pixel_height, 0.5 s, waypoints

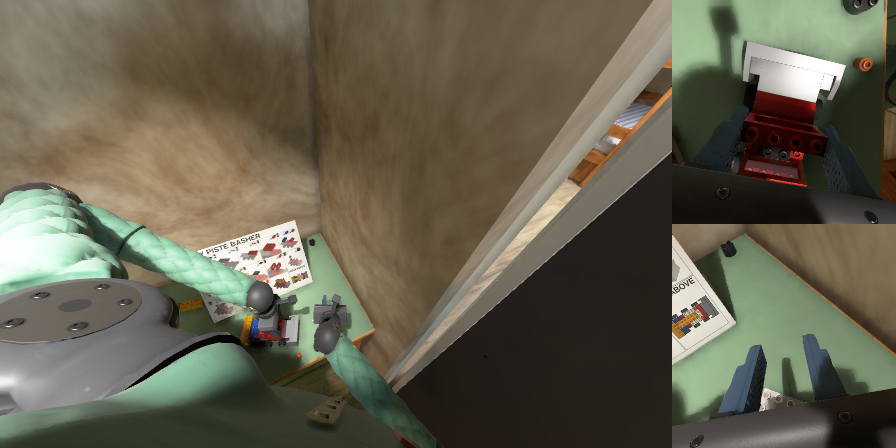R -18 818 401, 0 54 84, 100 2 -2, 35. L -203 820 309, 11 99 0, 5 0 -100, 63. Base. Head 25 45. Camera 915, 0 71 70, 100 0 0

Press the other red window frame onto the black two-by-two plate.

R330298097 L277322105499500500490 B500500500 E499500
